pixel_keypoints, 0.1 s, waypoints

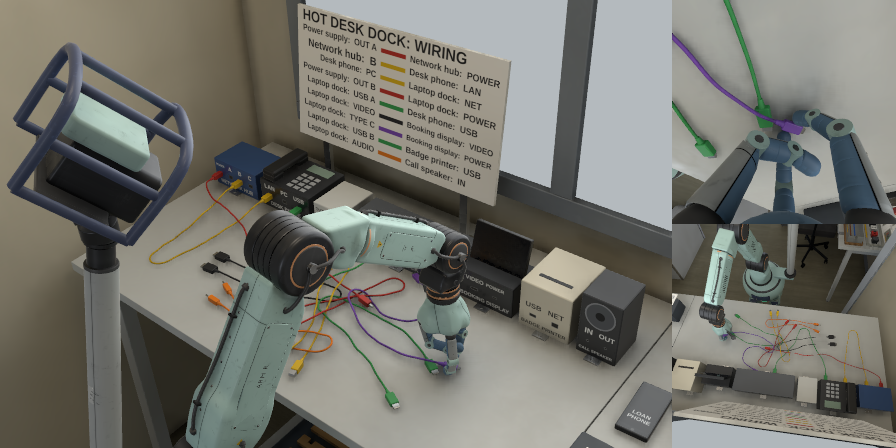R 203 257 1621, 8 86 51, 95 9 -30, 29, tips 0 28 102, 16 11 147, -17 9 147. Base. Camera 1179, -7 -81 -58

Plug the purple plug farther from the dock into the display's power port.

R606627500595701500618705501t500500498i501493499m500500500 B500500500
